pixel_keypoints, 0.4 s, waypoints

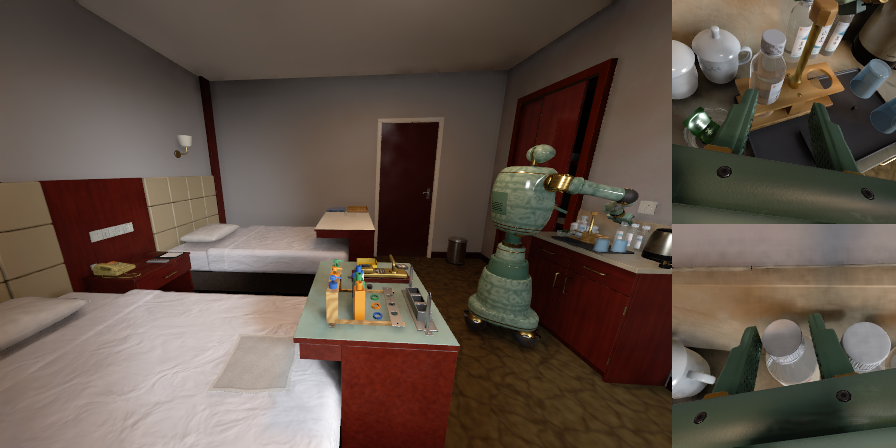R 2064 -5 1597, 80 51 30, 21 23 -95, 43. L 1816 -99 1784, 73 57 -38, -57 19 -80, 46. Base. Camera 1342, -1 -97 -23

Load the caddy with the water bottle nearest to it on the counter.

R779484500782497494791499507 L709468500726481500724479500
